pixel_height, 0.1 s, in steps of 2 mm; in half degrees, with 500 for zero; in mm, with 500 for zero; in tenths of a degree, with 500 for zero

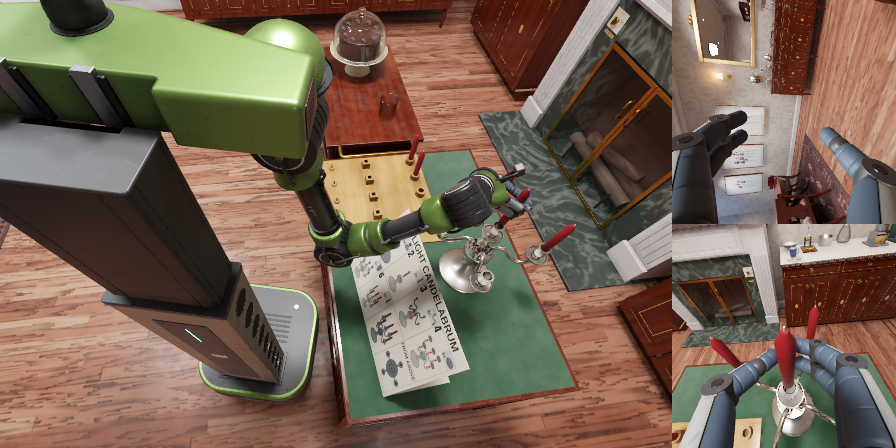R 443 638 474, 86 50 12, 13 0 -99, 13, tips 0 -13 144, 12 16 146, -12 17 146. L -559 734 925, -12 18 98, 2 98 -18, 80, tips 0 49 146, 12 -48 147, -12 -48 147. Base. Camera 1817, 2 85 53, 100 -2 0

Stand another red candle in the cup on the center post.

R517199587498500502487t500513495i500488495m500487495 L156098542500500500501t500500500i500500500m500500500 B500500500
